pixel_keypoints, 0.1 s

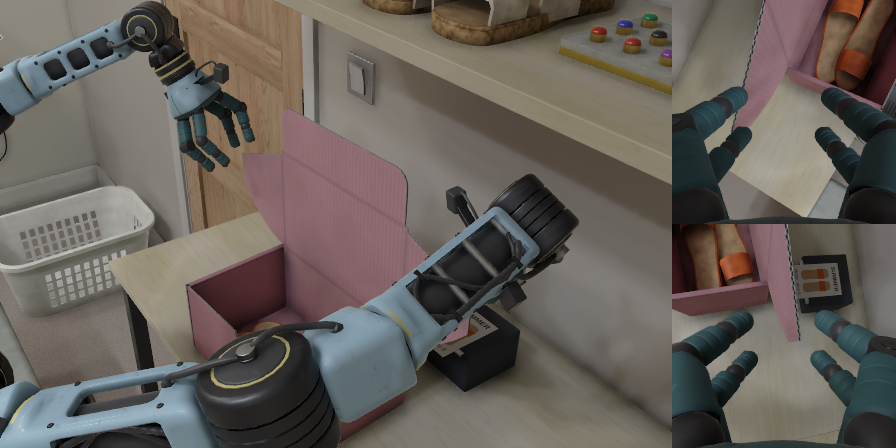R 153 83 909, -13 39 91, 88 -37 29, 45, tips 19 -30 131, 19 31 131, -19 31 131, -19 -31 131. L -173 -120 1204, 49 79 36, -46 58 -67, 55, tips 19 36 131, 19 -35 131, -19 -36 131, -19 35 131. Base. Camera 1741, 0 -85 -53

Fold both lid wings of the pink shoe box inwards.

R661523519608606512653567516t500500500i500500499m500500499r500500499 L364280539386394535418359529t500500500i500500500m500500500r500500500 B500500500
